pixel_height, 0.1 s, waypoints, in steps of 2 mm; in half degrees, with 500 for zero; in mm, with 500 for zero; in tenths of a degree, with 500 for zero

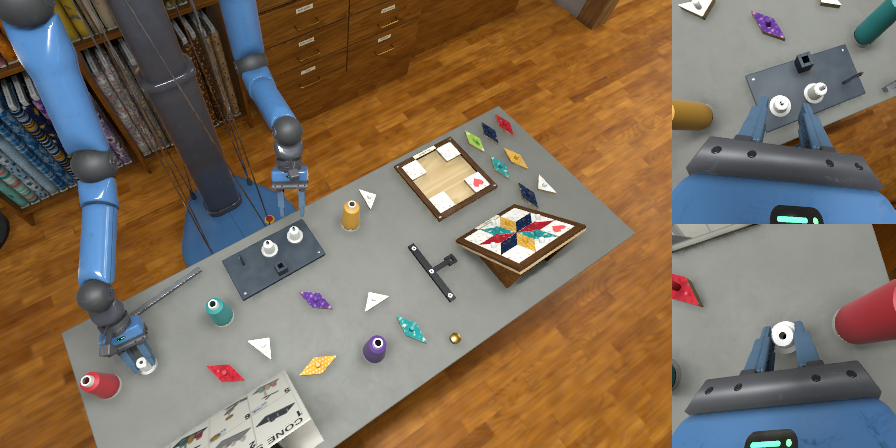R -474 1091 182, 27 81 -52, -88 0 -47, 30. L -110 998 574, 2 79 -61, -100 0 -4, 44. Base. Camera 2005, 1 88 47, 100 -1 0

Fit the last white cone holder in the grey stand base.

R148349472500500500492 L291210504500499500500 B500500500
